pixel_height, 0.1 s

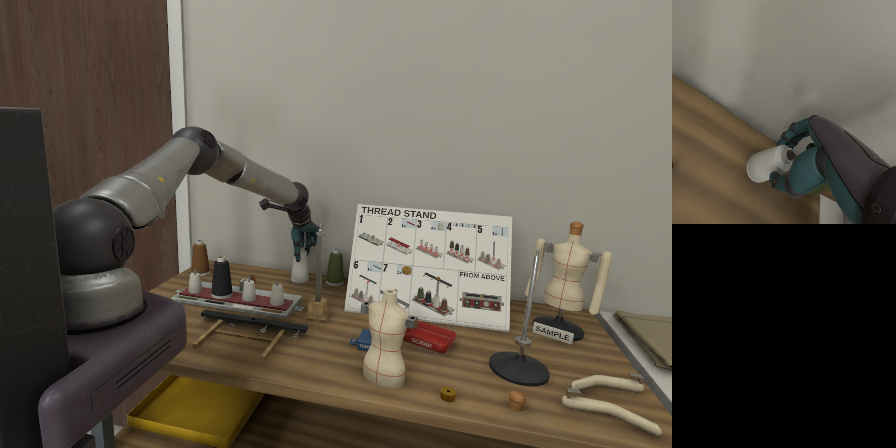R -90 423 1281, 0 100 0, 24 0 97, 37, tips 15 20 124, 23 72 125, 6 71 125, -10 40 66, -21 39 60. Base. Camera 507, 1 24 97, 100 -5 0

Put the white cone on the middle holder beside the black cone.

R300254084500500500499t500497500i501500500m500495500r500500499l500500500 B500500500
